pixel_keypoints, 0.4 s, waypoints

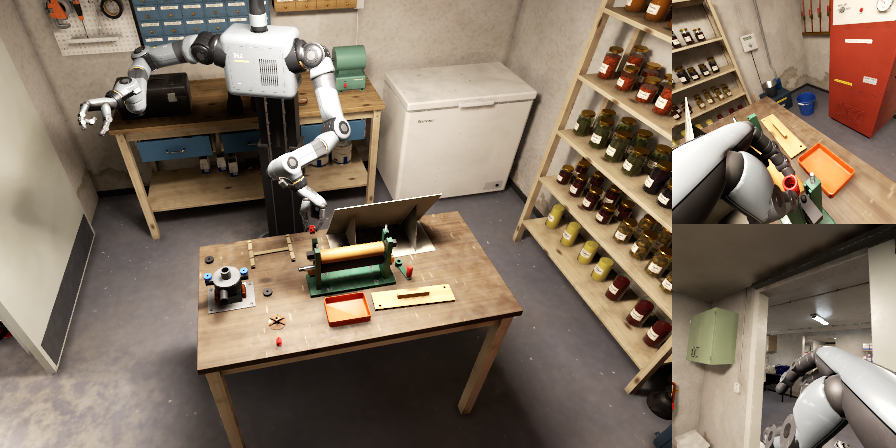R -795 -309 1440, 0 97 -24, -69 -17 -70, 23, tips 17 19 124, 26 73 125, 6 44 75, -13 40 66. L -79 7 1498, -10 94 32, -99 -11 1, 4, tips 16 -31 123, 25 -60 125, 6 -44 65, -13 -42 58. Base. Camera 1288, 1 -75 -66

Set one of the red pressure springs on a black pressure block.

R262308500262359498252355502t500500500i500500500m500500500r500500499 L475456500476507499479506502t502494499i499507498m500500500r500501501 B500500500
